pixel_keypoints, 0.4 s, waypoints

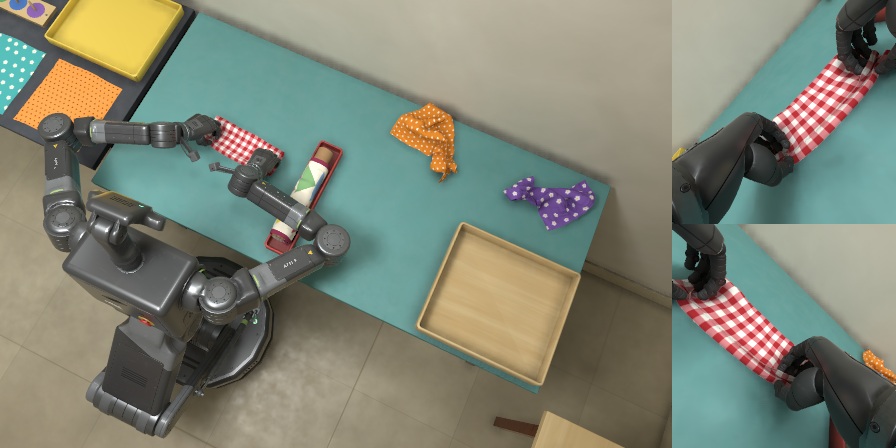R -234 -176 1726, 1 22 97, 34 -92 20, 14, tips 16 37 121, 21 65 124, 4 68 124, -13 66 122, -28 68 109. L -400 -270 1753, 4 24 97, -69 70 -15, 13, tips 16 -38 121, 21 -65 124, 4 -68 124, -13 -67 122, -28 -69 110. Base. Camera 1626, 1 -28 -96

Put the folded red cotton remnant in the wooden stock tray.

R420396501425420502428410500t499497502i500497501m500495501r500494500l500494500 L366350503374377503379369502t500496499i500503500m500504500r500504500l500504500 B500500500
